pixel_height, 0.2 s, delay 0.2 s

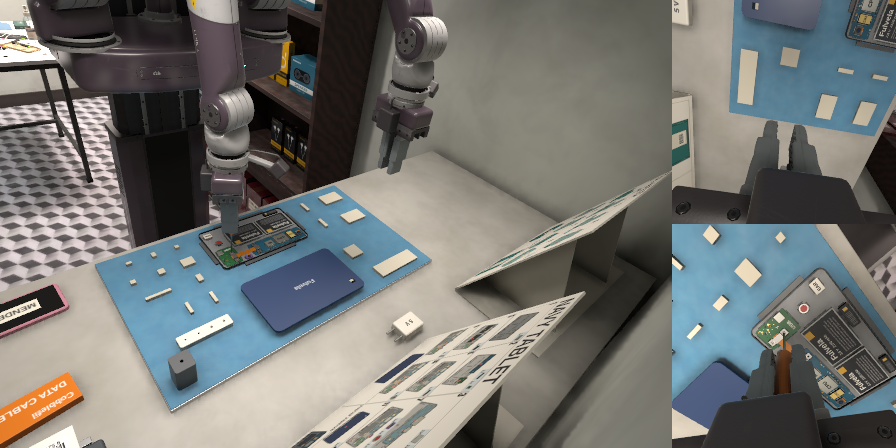R -131 485 606, 0 100 0, -13 0 99, 16. L 155 362 683, 0 100 0, -64 0 77, 14. Base. Camera 578, 9 60 79, 99 -14 0

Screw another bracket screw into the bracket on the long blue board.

R229222091501550501493 L389163217 B500500500
